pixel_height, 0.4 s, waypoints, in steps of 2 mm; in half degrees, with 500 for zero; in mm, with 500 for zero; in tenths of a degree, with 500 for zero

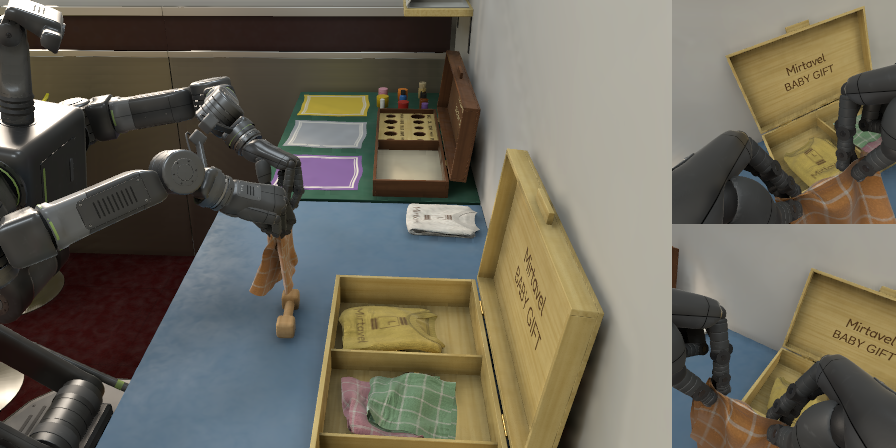R -110 545 1010, 20 91 37, 98 -22 0, 0, tips 15 36 125, 24 50 126, 7 49 126, -10 43 55, -22 42 51. L -103 545 1093, 14 91 -40, -96 22 17, 0, tips 17 -35 126, 23 -49 125, 7 -49 126, -10 -43 55, -22 -42 51. Base. Camera 1561, -1 47 88, 100 1 0

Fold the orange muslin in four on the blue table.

R276228508t502519494i497490496m499492496r499500500l500500500 L283206508500500500500t500479493i497510496m498508496r500500500l500500500 B500500500
